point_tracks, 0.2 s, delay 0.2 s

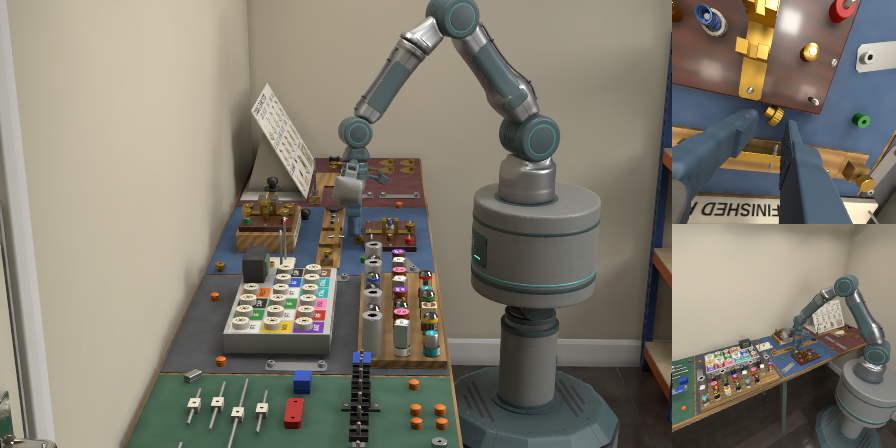R 46 17 2530, -1 98 19, -8 18 -98, 32. Base. Camera 1626, -1 -95 -32
0: (353.7, 182.6, 2.508)
1: (353.9, 227.8, 2.556)
2: (352.5, 231.8, 2.505)
base: (0.000, 0.000, 0.000)

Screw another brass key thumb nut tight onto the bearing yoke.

0: (353.7, 191.3, 2.518)
1: (353.9, 236.5, 2.563)
2: (352.5, 240.2, 2.515)
